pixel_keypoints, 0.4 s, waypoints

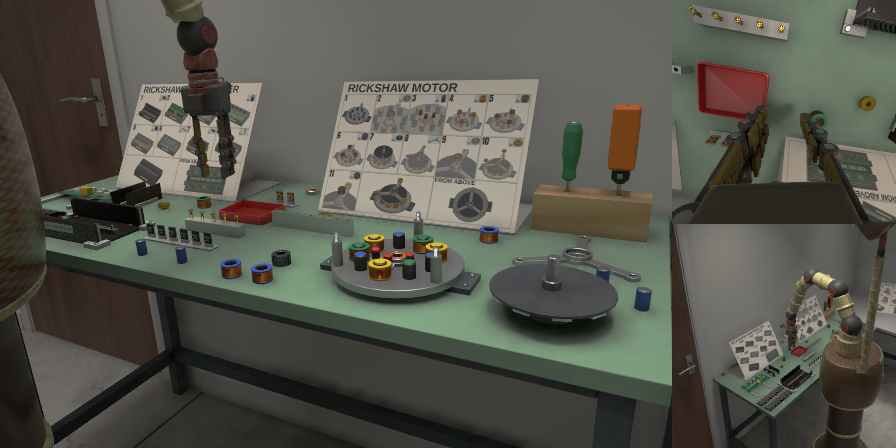R -266 -125 1216, 7 95 32, -95 -3 30, 43. Base. Camera 361, -5 -95 -32

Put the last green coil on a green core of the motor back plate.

R357360547376437547352436546
